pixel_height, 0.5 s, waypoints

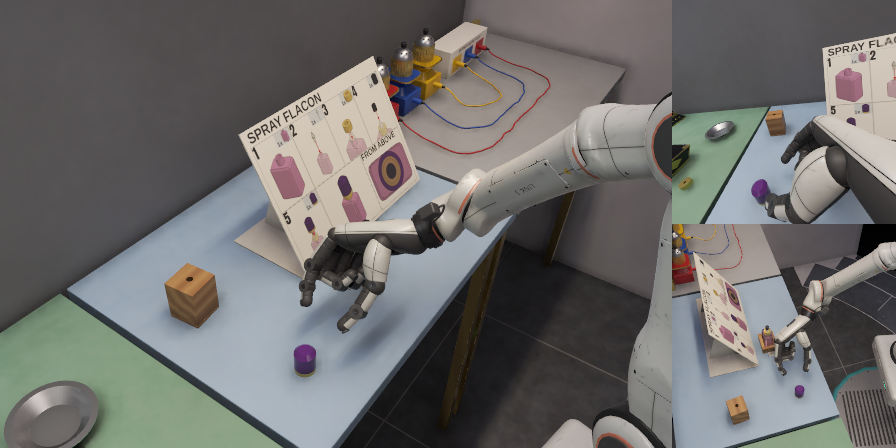R 2 711 666, -46 71 -54, -75 2 66, 37, tips 21 24 177, 22 104 178, 9 62 105, -14 57 94, -30 55 85. Camera 800, 2 63 78, 100 -2 0

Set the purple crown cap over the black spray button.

R320328059489493512497t500504500i500502500m500500501r500500500l500500500
